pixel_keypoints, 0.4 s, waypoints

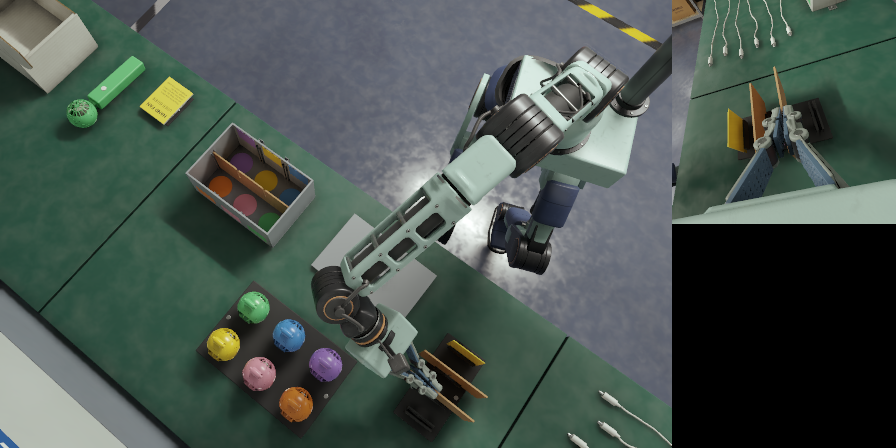R 164 286 935, 59 64 49, -62 75 -24, 2. Base. Camera 1083, 0 -31 -95

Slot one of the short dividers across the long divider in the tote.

R539614465573683461565692463 B500500500
